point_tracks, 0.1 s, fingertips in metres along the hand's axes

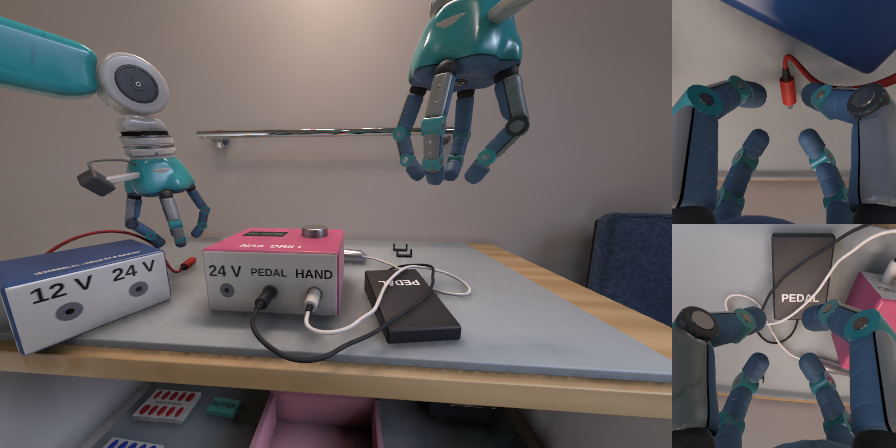R 108 -54 222, -1 96 29, -76 -20 61, 37, tips 0 -25 123, 25 0 123, 0 25 123, -25 0 124. L -266 19 376, 2 93 38, -76 26 -60, 36, tips 0 25 123, 25 0 123, 0 -25 123, -25 0 123. Base. Camera 168, 0 -98 -19
0: (465.2, 20.8, 0.187)
1: (476.5, 170.0, 0.205)
2: (415.3, 167.3, 0.239)
3 thumb: (0.000, -0.025, 0.123)
4 index: (0.025, 0.000, 0.123)
5 middle: (0.000, 0.025, 0.123)
6 ring: (-0.025, 0.000, 0.124)
10: (153.6, 160.4, 0.331)
11: (156.1, 239.2, 0.359)
12: (195.7, 229.5, 0.393)
13 thumb: (0.000, 0.025, 0.123)
14 index: (0.025, 0.000, 0.123)
15 middle: (0.000, -0.025, 0.123)
16 ring: (-0.025, 0.000, 0.123)
base: (0.000, 0.000, 0.000)

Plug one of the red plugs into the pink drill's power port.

0: (465.5, 20.6, 0.187)
1: (476.8, 169.8, 0.204)
2: (415.4, 167.2, 0.239)
5 middle: (0.000, 0.026, 0.123)
6 ring: (-0.026, 0.000, 0.123)
10: (163.8, 163.4, 0.340)
11: (161.8, 239.5, 0.368)
12: (200.4, 230.7, 0.403)
